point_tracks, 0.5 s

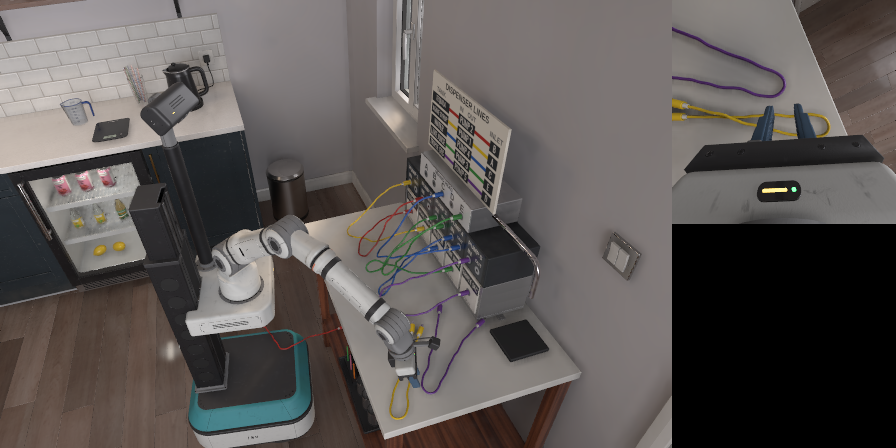R 216 418 1293, 35 75 56, -10 63 -77, 28. Base. Camera 1997, -6 -78 -63
0: (402.6, 350.1, 1.226)
1: (414.2, 368.9, 1.311)
2: (414.7, 384.4, 1.274)
base: (0.000, 0.000, 0.000)

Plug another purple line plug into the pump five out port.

0: (406.2, 343.8, 1.239)
1: (421.6, 366.5, 1.313)
2: (417.0, 381.0, 1.279)
